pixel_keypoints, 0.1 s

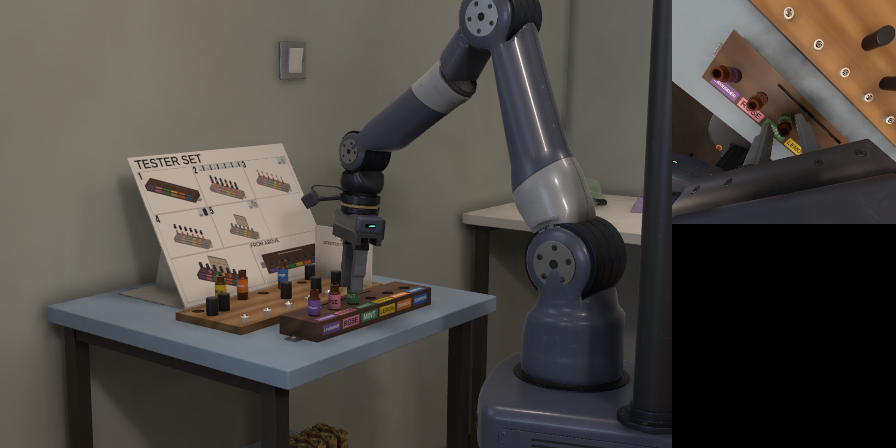R 27 100 1655, -10 99 12, -35 -15 93, 34. Base. Camera 1240, 0 -99 -16

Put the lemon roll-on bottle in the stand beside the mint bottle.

R517448497514557497505548498 B500500500
